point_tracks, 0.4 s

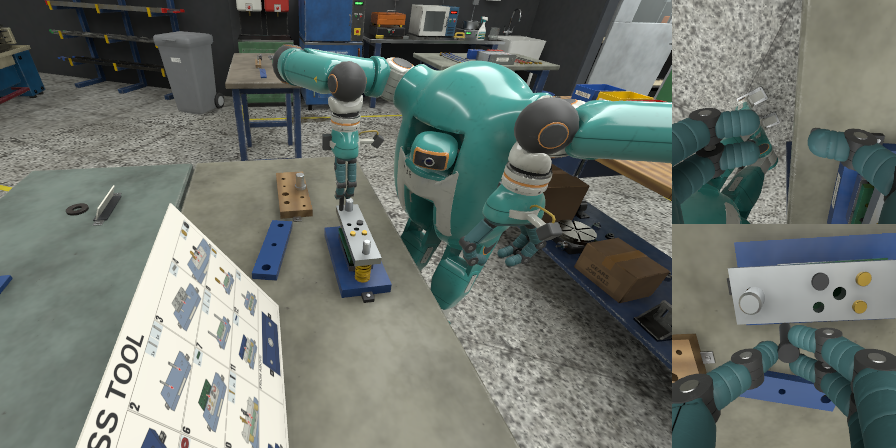R 14 -77 786, -3 81 58, 19 57 -80, 6, tips 0 -12 146, 12 11 147, -12 11 147. L 265 65 583, -3 82 58, -98 8 -16, 30, tips 0 24 130, 12 -23 131, -12 -23 131. Base. Camera 553, 3 -82 -57
0: (343.4, 138.9, 0.717)
1: (339.8, 186.3, 0.797)
2: (342.1, 192.0, 0.776)
3: (0.000, -0.012, 0.146)
4: (0.012, 0.011, 0.147)
5: (-0.012, 0.011, 0.147)
10: (515.1, 200.9, 0.514)
11: (477.9, 262.9, 0.579)
12: (504.7, 260.1, 0.587)
13: (0.000, 0.024, 0.130)
14: (0.012, -0.023, 0.131)
15: (-0.012, -0.023, 0.131)
base: (0.000, 0.000, 0.000)

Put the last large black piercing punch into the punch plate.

0: (350.8, 147.6, 0.711)
1: (346.8, 195.4, 0.788)
2: (348.7, 199.9, 0.772)
3: (0.000, -0.007, 0.143)
4: (0.012, 0.005, 0.145)
5: (-0.012, 0.007, 0.145)
10: (515.0, 200.8, 0.514)
11: (477.7, 262.7, 0.579)
12: (504.6, 260.0, 0.587)
15: (-0.012, -0.024, 0.131)
